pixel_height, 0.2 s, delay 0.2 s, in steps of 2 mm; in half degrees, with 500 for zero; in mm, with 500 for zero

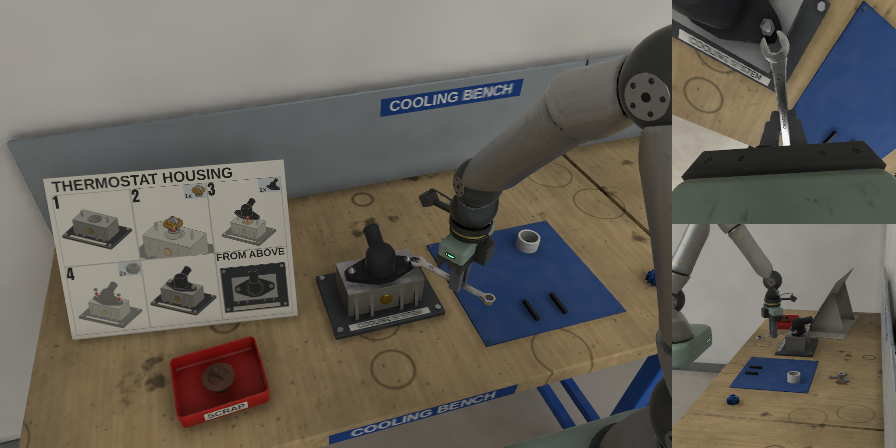R 216 711 653, 0 100 -1, 64 0 77, 12. Camera 1657, -1 66 75, 100 1 0

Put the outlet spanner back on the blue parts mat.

R466273483500483500488
